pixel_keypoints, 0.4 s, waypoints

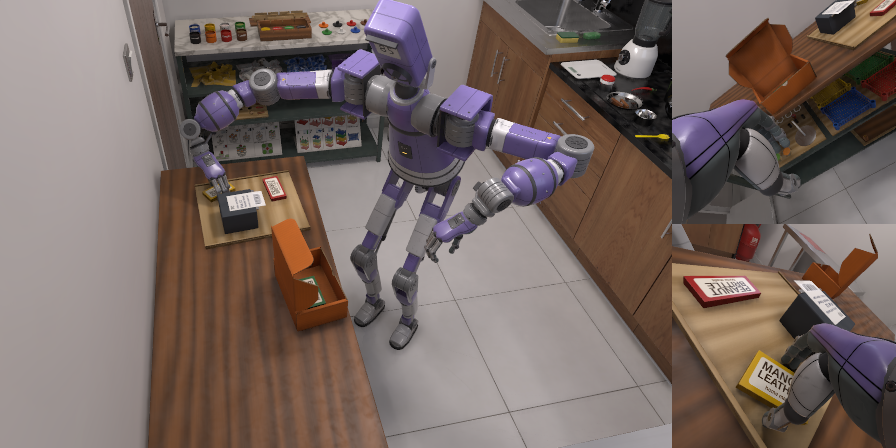R -407 -122 1842, -2 74 68, 67 51 -54, 70, tips 15 4 124, 21 90 125, 4 90 125, -12 90 121. L 294 74 1466, -2 74 68, 98 -13 17, 40, tips 15 -19 124, 21 -74 126, 4 -75 126, -13 -75 122. Base. Camera 2030, 2 -74 -67

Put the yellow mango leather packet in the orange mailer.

R378404500377439498389454503t500508500i500490500m500491500r500491500 Lt500500500i500500500m500500500 B500500500
